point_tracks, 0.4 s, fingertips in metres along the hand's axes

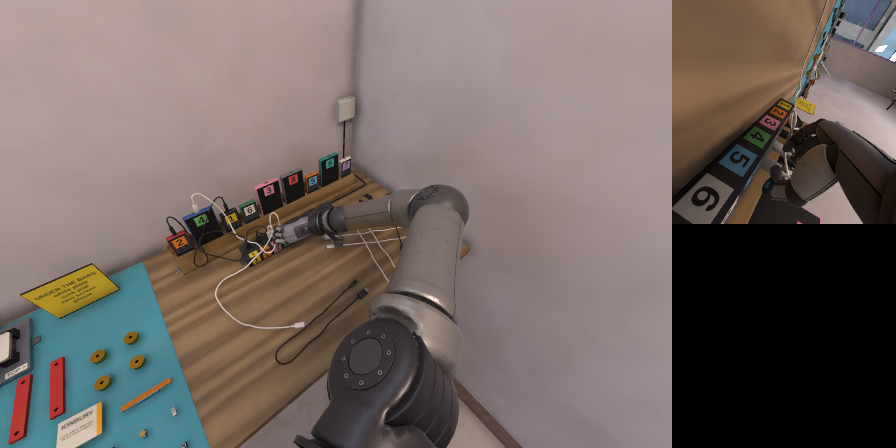R -156 21 797, -61 -13 78, -73 47 -49, 13, tips 14 22 91, 14 58 92, 5 37 64, -8 34 55. Base. Head -63 46. Camera 1493, 0 -69 -72
0: (302.7, 237.1, 0.703)
1: (286.0, 227.4, 0.805)
2: (276.8, 232.8, 0.789)
3 thumb: (0.014, 0.022, 0.091)
4 index: (0.014, 0.058, 0.092)
5 middle: (0.005, 0.037, 0.064)
6 ring: (-0.008, 0.034, 0.055)
base: (0.000, 0.000, 0.000)
head: (-1.102, 0.809)

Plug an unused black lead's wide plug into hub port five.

0: (301.3, 237.8, 0.659)
1: (292.3, 224.3, 0.769)
2: (282.1, 229.8, 0.760)
4 index: (0.014, 0.057, 0.092)
5 middle: (0.005, 0.037, 0.063)
